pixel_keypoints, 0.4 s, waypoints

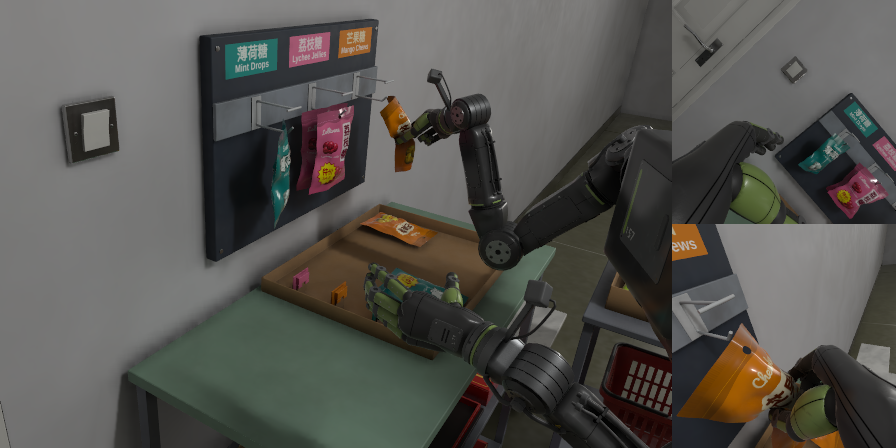R 157 -205 1402, -74 44 51, 31 -44 84, 10, tips 15 33 125, 15 73 126, 7 43 72, -10 41 64, -21 39 58. L 111 74 842, -14 -44 89, 98 9 19, 96, tips 15 12 123, 21 -106 124, 4 -106 125, -13 -107 122, -28 -104 102. Base. Camera 699, 6 -91 -41

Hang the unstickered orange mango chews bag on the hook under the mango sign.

R601316500558358504561355500t500502500i500498499m500500500r500500500l500500499 L601650500614580500538572500 B500500500
